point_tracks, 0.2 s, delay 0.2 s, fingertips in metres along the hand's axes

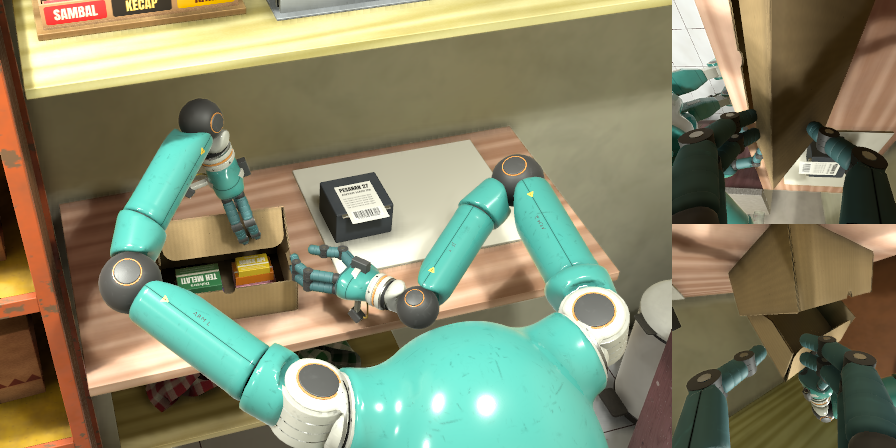R -54 61 1748, -82 -34 47, -58 44 -69, 36, tips 0 -28 145, 12 25 147, -12 25 147. L -160 -3 1742, 25 71 66, -23 -62 75, 52, tips 0 34 145, 12 -36 146, -12 -34 146. Base. Camera 2194, 2 -75 -66
0: (360.6, 281.6, 1.692)
1: (314.5, 249.8, 1.767)
2: (295.6, 264.3, 1.728)
3 thumb: (0.000, -0.028, 0.145)
4 index: (0.012, 0.025, 0.147)
5 middle: (-0.012, 0.025, 0.147)
10: (223.1, 171.6, 1.662)
11: (242.0, 209.0, 1.769)
12: (248.5, 234.0, 1.715)
13 thumb: (0.000, 0.034, 0.145)
14 index: (0.012, -0.036, 0.146)
15 middle: (-0.012, -0.034, 0.146)
base: (0.000, 0.000, 0.000)

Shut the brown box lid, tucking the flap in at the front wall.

0: (378.9, 262.1, 1.689)
1: (336.5, 236.8, 1.778)
2: (317.0, 240.4, 1.735)
3 thumb: (0.000, -0.027, 0.145)
5 middle: (-0.012, 0.026, 0.147)
10: (227.1, 201.0, 1.647)
11: (243.4, 223.5, 1.765)
12: (250.0, 254.5, 1.725)
13 thumb: (0.000, 0.033, 0.145)
14 index: (0.012, -0.033, 0.146)
15 middle: (-0.012, -0.033, 0.146)
